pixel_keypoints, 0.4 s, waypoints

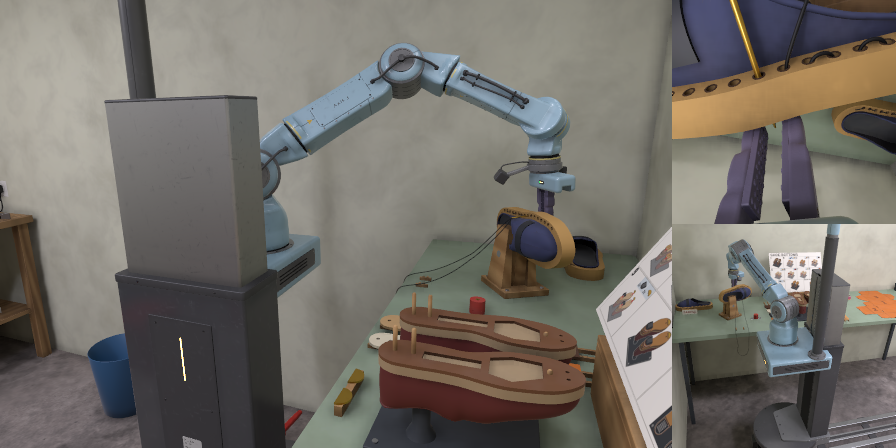R 460 -30 993, 11 96 25, -14 -23 96, 12. Base. Camera 1222, -2 -97 -24

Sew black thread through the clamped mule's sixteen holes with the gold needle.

R706397497708480503703476491 B500500500
